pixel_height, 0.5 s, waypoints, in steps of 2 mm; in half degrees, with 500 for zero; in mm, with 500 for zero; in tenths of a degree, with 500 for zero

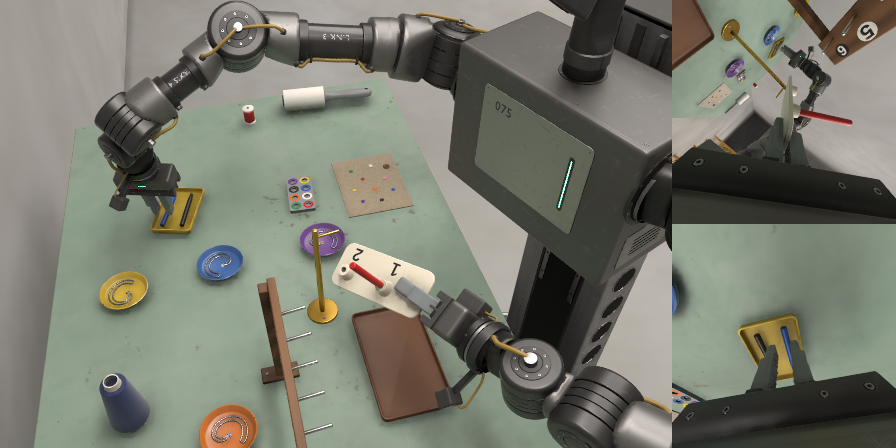R -395 869 920, 3 98 20, -99 1 11, 19. L 67 682 542, -63 12 77, -47 -84 -26, 4. Base. Camera 1713, -3 71 70, 100 5 0

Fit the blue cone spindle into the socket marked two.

R163215410500500500500 L406288516500500500496 B500500500
